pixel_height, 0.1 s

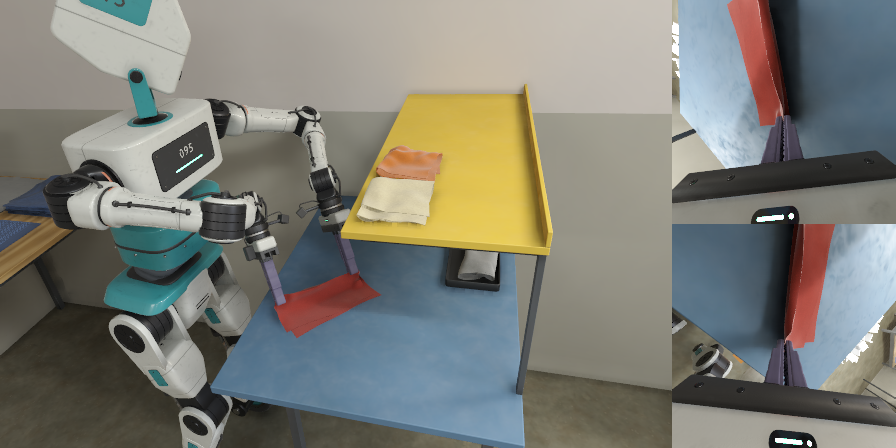R -216 801 958, 24 87 -43, 43 -49 -76, 3. L -24 801 1066, 24 87 -43, -43 49 76, 2. Base. Camera 841, -4 52 85, 100 9 0

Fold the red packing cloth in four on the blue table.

R277299034500500500502 L349268034500500500498 B500500500
